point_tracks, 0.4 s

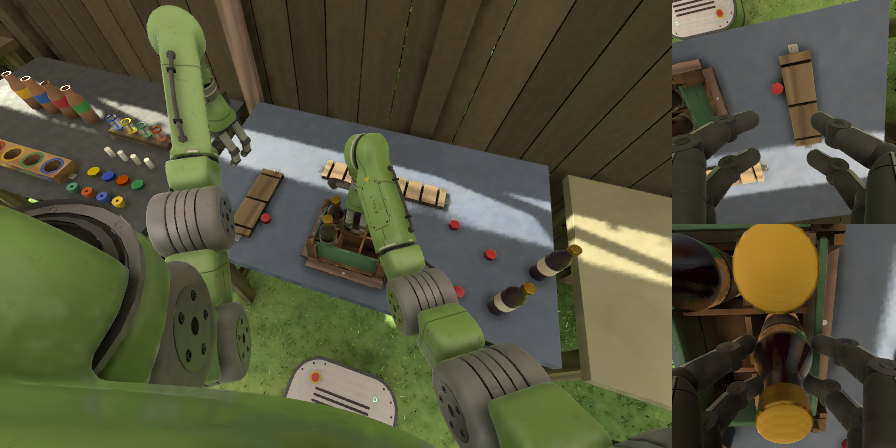R 68 -18 810, 2 51 86, 31 -82 48, 44, tips 20 -30 146, 18 31 147, -18 20 145, -18 -21 145. L -255 -171 682, 1 52 86, -86 -44 27, 42, tips 19 29 147, 18 -29 147, -18 -29 147, -18 29 146. Base. Camera 806, 0 -52 -85
0: (361.8, 191.0, 0.707)
1: (356.0, 226.1, 0.795)
2: (362.2, 207.7, 0.825)
3: (0.020, -0.030, 0.146)
4: (0.018, 0.031, 0.147)
5: (-0.018, 0.020, 0.145)
6: (-0.018, -0.021, 0.145)
10: (208.4, 107.4, 0.580)
11: (218.1, 146.2, 0.691)
12: (237.7, 155.8, 0.674)
13: (0.019, 0.029, 0.147)
14: (0.018, -0.029, 0.147)
15: (-0.018, -0.029, 0.147)
16: (-0.018, 0.029, 0.146)
base: (0.000, 0.000, 0.000)

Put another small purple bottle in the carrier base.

0: (363.4, 184.1, 0.684)
1: (357.2, 221.1, 0.772)
2: (363.6, 202.3, 0.802)
3: (0.020, -0.029, 0.146)
5: (-0.018, 0.025, 0.145)
6: (-0.018, -0.026, 0.145)
10: (208.5, 107.4, 0.579)
11: (218.1, 146.1, 0.691)
12: (237.9, 155.8, 0.674)
15: (-0.018, -0.029, 0.146)
